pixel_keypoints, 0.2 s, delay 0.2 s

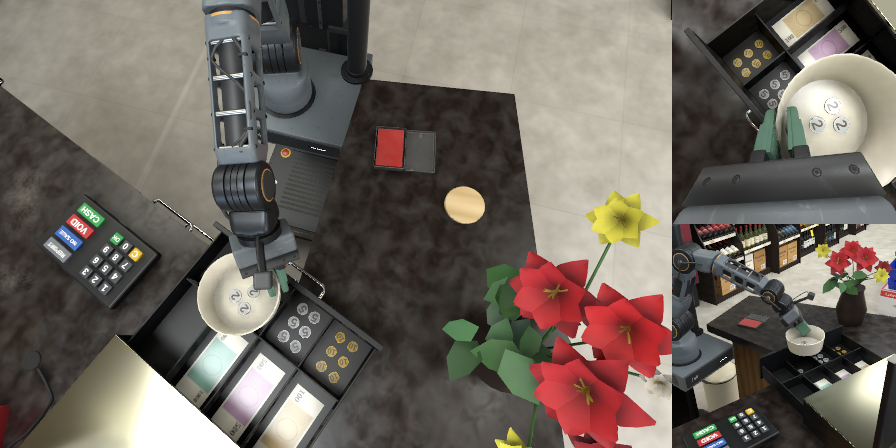R -104 101 620, 14 82 55, -92 32 -23, 11. Camera 781, -4 -31 -95

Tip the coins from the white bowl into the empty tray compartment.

R415496478446582466435587477
